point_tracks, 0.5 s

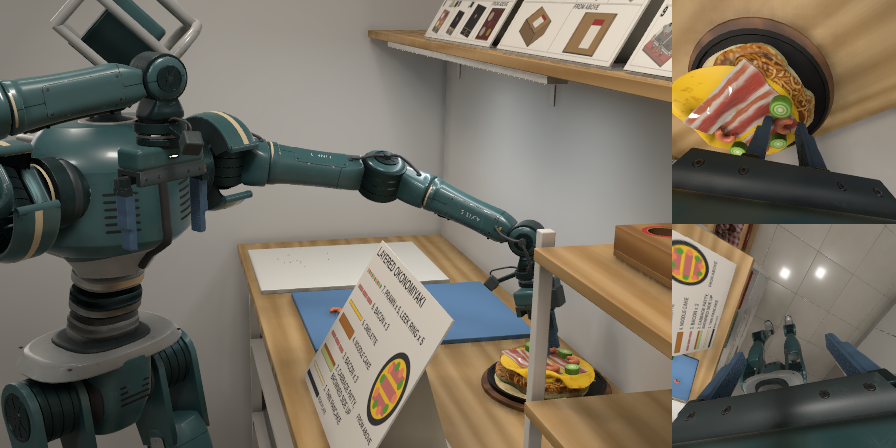R -232 10 1190, 0 97 26, -63 20 -75, 110. L 400 228 1647, 22 97 12, 60 -23 77, 32. Base. Camera 711, 0 -97 -25
0: (159.9, 143.0, 1.159)
1: (199.8, 221.0, 1.239)
2: (125.8, 240.7, 1.141)
10: (535.3, 283.1, 1.633)
11: (553.2, 339.8, 1.667)
12: (541.8, 349.1, 1.627)
base: (0.000, 0.000, 0.000)

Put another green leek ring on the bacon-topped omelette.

10: (525.3, 266.9, 1.651)
11: (541.8, 323.4, 1.687)
12: (530.8, 332.2, 1.646)
